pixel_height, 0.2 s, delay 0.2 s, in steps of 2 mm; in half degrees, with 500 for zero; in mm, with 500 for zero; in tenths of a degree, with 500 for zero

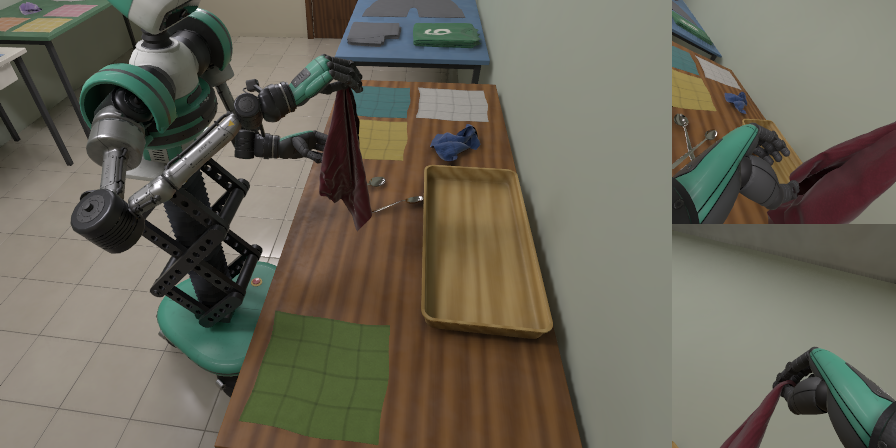R 20 400 885, 83 45 32, 42 -89 16, 0, tips 15 55 118, 24 53 125, 4 55 125, -12 49 122, -27 51 109. L -33 618 963, 80 18 -58, -59 0 -81, 36, tips 15 -21 124, 21 -73 126, 4 -73 125, -12 -73 121, -28 -75 109. Base. Camera 1680, -2 66 75, 100 3 0

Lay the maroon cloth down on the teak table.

R351084640t505520487i495481491m501491495r500501500l500500500 L336158531500500500501t500500500i500500500m500500500r500499500l500499500 B500500500
